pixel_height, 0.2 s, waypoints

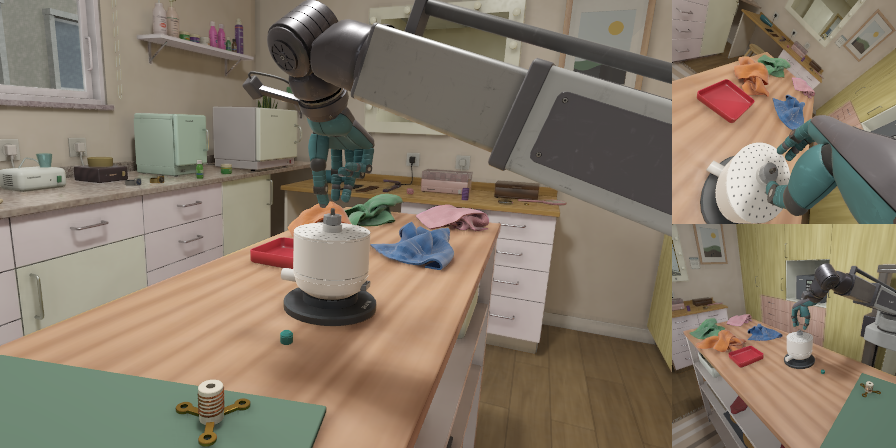R -2 106 678, 0 100 0, 46 0 89, 39, tips 15 21 122, 24 74 123, 6 74 123, -9 31 78, -18 32 70. Base. Camera 284, 1 22 98, 100 -3 0

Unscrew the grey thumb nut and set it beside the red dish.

R331201167500500500499t500501500i500499500m500499500r500500499l500500501 B500500500
